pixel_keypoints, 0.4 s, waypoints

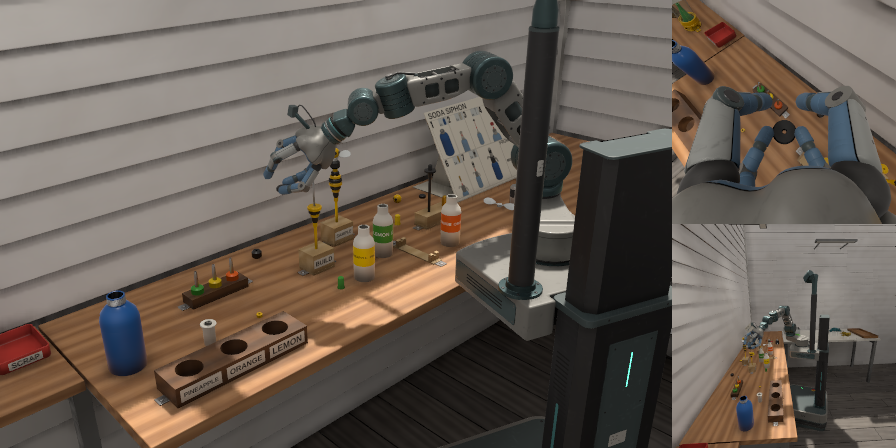R -134 -111 1643, -74 58 33, 53 21 82, 51, tips 0 -34 158, 35 0 157, 0 36 157, -35 0 157. Base. Camera 859, -3 -91 -41

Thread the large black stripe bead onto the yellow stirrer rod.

R505345516462387522475396514i500500500m500495499r503500499 B500500500
